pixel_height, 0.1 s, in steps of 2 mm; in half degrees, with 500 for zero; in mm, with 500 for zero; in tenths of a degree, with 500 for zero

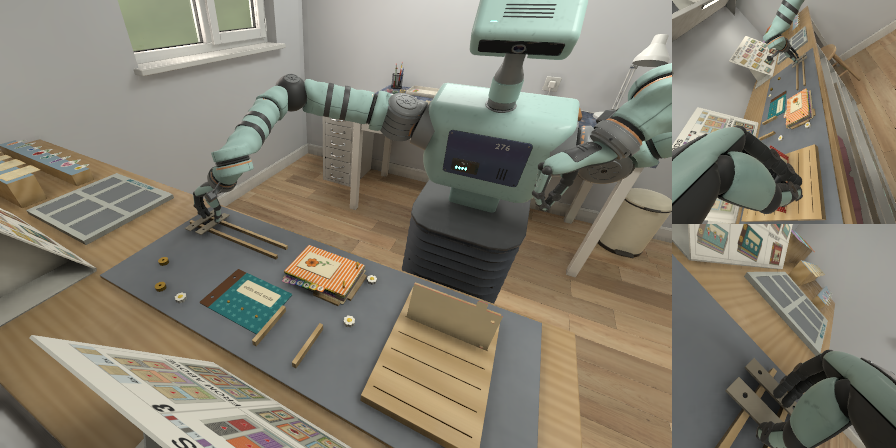R -315 479 692, -3 100 1, -88 -3 48, 27, tips 13 19 104, 18 59 105, 4 59 105. L 365 293 478, 0 100 0, 100 0 6, 0, tips 12 -34 104, 18 -42 105, 4 -41 105. Base. Camera 1345, 1 58 81, 100 -2 0

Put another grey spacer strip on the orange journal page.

R211218429500500499501t500500500i500500500m500500500 L544201526500500500500t501496499i500503499m500501500 B500500500
